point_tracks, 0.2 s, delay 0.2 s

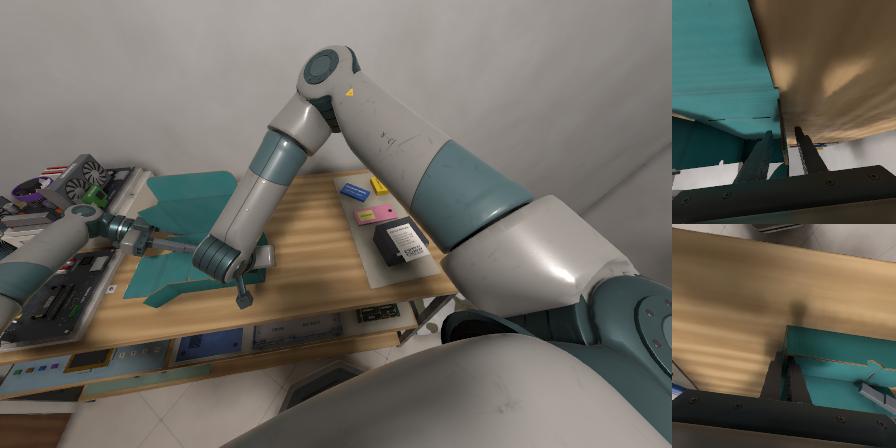R -215 106 641, -7 19 98, -99 11 -10, 8. L -423 60 694, 84 26 48, -18 -70 69, 40. Base. Head -24 50. Camera 607, 0 -64 -77
0: (246.8, 258.8, 0.523)
1: (264.9, 259.4, 0.642)
2: (254.9, 260.7, 0.640)
10: (150.7, 233.3, 0.637)
11: (200.7, 235.2, 0.715)
12: (196.0, 249.8, 0.674)
base: (0.000, 0.000, 0.000)
head: (-0.415, 0.877)

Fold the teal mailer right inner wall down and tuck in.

0: (246.4, 259.1, 0.523)
1: (264.0, 259.7, 0.642)
2: (255.2, 260.8, 0.639)
10: (100.9, 234.2, 0.572)
11: (160.9, 229.3, 0.666)
12: (159.8, 243.2, 0.628)
